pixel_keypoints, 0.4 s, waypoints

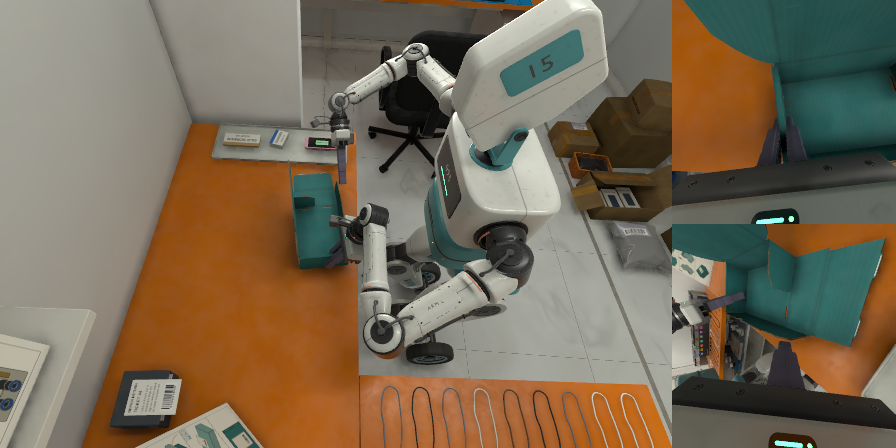R 23 -149 1268, 6 98 17, -13 -16 98, 0. L -22 117 1132, -47 52 71, -13 -84 53, 9. Base. Camera 1793, 5 -54 -84

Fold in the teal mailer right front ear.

R489392502491445498490445506 L511527500491551498492559502 B500500500
